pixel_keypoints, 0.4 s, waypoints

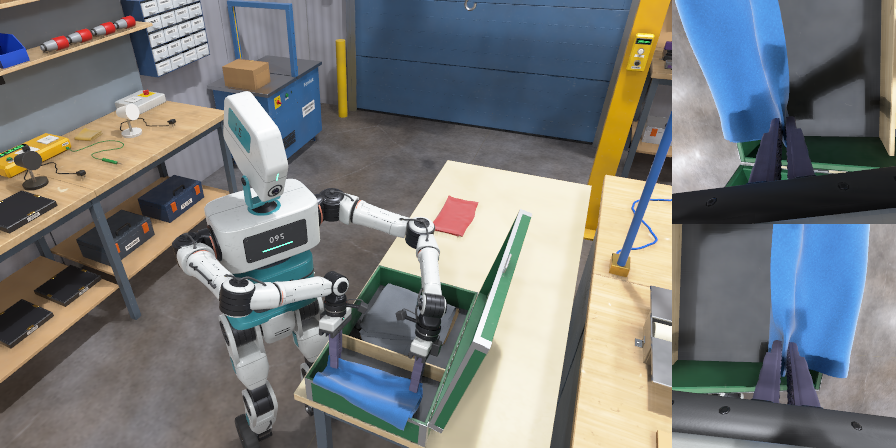R -1 419 1509, 0 96 29, -43 26 -86, 8. L 226 465 1427, -14 94 31, 43 -22 88, 7. Base. Camera 1319, -4 -82 -57

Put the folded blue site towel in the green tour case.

R503655525505703524502708530 L585695519579743519577748525
